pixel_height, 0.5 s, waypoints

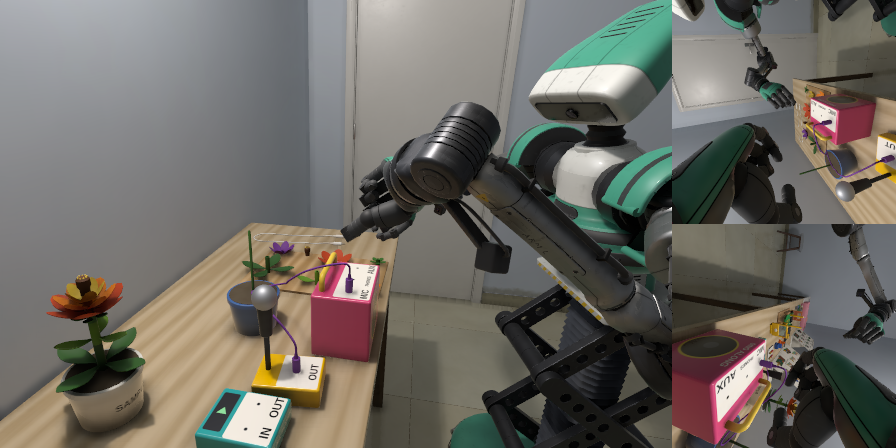R 82 302 788, -82 57 -12, 14 0 -99, 17, tips 17 25 107, 17 69 108, 6 44 74, -10 40 66, -21 39 59. L 30 181 493, -68 61 41, -52 0 -85, 18, tips 17 -23 107, 17 -70 108, 6 -44 74, -10 -40 66, -22 -39 59. Base. Camera 527, 0 33 94, 100 -1 0

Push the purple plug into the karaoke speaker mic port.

R366270180498507509501t500500500i500500500m500500500r500500500l500500500 L356227346500500500501t500500500i500500500m500500499r500500499l500499500 B500500500
